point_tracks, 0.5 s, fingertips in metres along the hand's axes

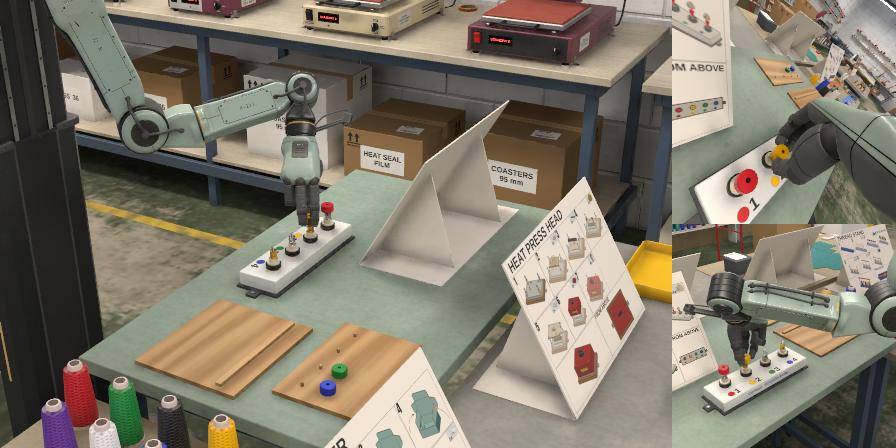R -55 -21 2091, 2 90 43, -6 44 -90, 22, tips 19 36 148, 31 77 150, 8 78 150, -13 52 67. Base. Camera 988, -2 -90 -43
0: (306.8, 160.7, 2.038)
1: (309.8, 209.0, 2.110)
2: (308.0, 217.5, 2.071)
3 thumb: (0.019, 0.036, 0.148)
4 index: (0.031, 0.077, 0.150)
5 middle: (0.008, 0.078, 0.150)
6 ring: (-0.013, 0.052, 0.067)
base: (0.000, 0.000, 0.000)

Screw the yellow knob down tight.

0: (306.6, 160.8, 2.038)
1: (305.3, 208.8, 2.111)
2: (311.8, 218.0, 2.070)
3 thumb: (0.019, 0.033, 0.148)
4 index: (0.031, 0.081, 0.150)
5 middle: (0.008, 0.081, 0.150)
6 ring: (-0.013, 0.052, 0.068)
